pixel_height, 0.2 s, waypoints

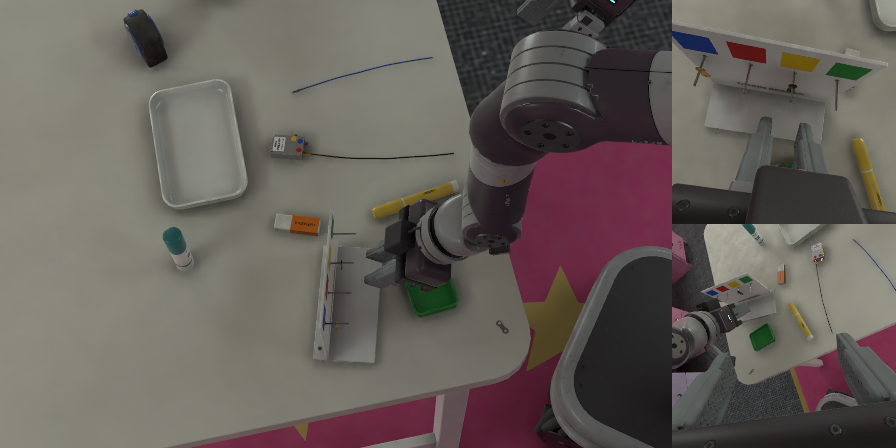R 170 1110 724, -62 73 -27, 0 35 94, 94. L -20 1309 521, -57 82 5, 9 0 100, 24. Camera 1400, -5 91 41, 100 6 0

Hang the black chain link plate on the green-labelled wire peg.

R535037289 L363267085500500499500
